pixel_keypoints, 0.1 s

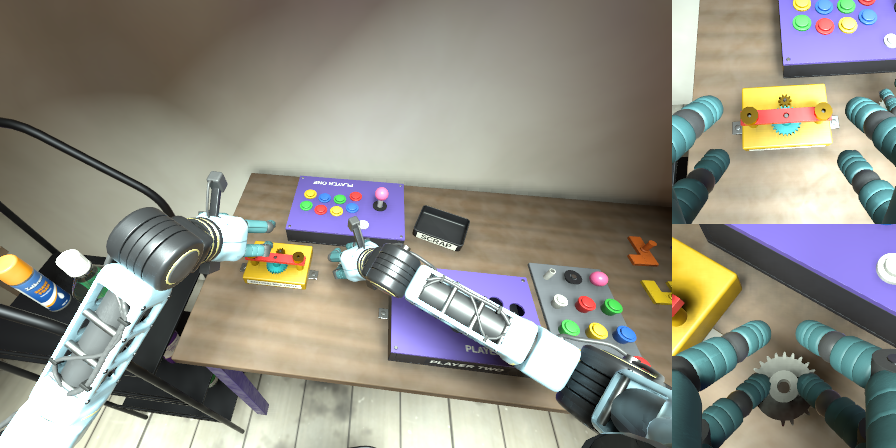R 25 73 713, -30 0 95, 90 -34 28, 13, tips 19 -15 131, 19 15 131, -19 16 131, -19 -16 131. L -158 13 551, 13 -6 99, 98 15 -12, 69, tips 18 43 131, 19 -43 131, -19 -43 131, -19 43 131. Base. Head -7 50. Camera 681, 0 -64 -77

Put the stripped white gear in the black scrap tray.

R532555495503550494518540497t500500500i500501500m500496499r500505498 L373520500434515499384504500t500500500i500500500m500501500r500500500 B500500500
